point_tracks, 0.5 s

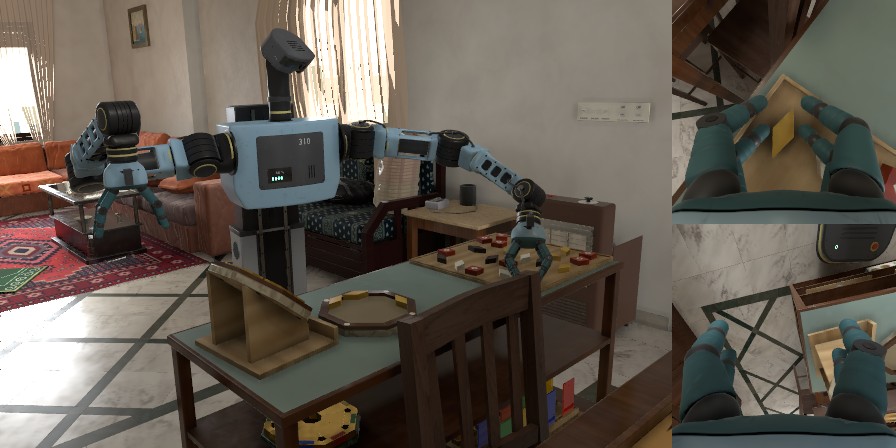R -426 3 1238, 4 97 24, 89 -14 44, 112, tips 19 -66 131, 19 66 131, -19 66 131, -19 -66 131. L 471 126 1463, -13 92 -37, -96 -3 27, 34, tips 19 25 131, 19 -25 131, -19 -24 131, -19 25 131. Base. Camera 1342, -4 -97 -24
0: (123.3, 167.0, 1.209)
1: (96.5, 228.9, 1.209)
2: (162.3, 219.9, 1.267)
3: (0.019, -0.066, 0.131)
4: (0.019, 0.066, 0.131)
5: (-0.019, 0.066, 0.131)
6: (-0.019, -0.066, 0.131)
10: (527.3, 229.2, 1.507)
11: (515.5, 273.7, 1.470)
12: (538.4, 274.9, 1.456)
13: (0.019, 0.025, 0.131)
14: (0.019, -0.025, 0.131)
15: (-0.019, -0.024, 0.131)
16: (-0.019, 0.025, 0.131)
base: (0.000, 0.000, 0.000)

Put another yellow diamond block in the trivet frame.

0: (123.2, 167.0, 1.209)
1: (96.5, 228.9, 1.209)
2: (162.3, 219.9, 1.267)
10: (527.5, 229.1, 1.510)
11: (522.3, 273.8, 1.467)
12: (532.2, 274.3, 1.461)
13: (0.019, 0.009, 0.126)
14: (0.019, -0.001, 0.123)
15: (-0.019, -0.001, 0.123)
16: (-0.019, 0.000, 0.123)
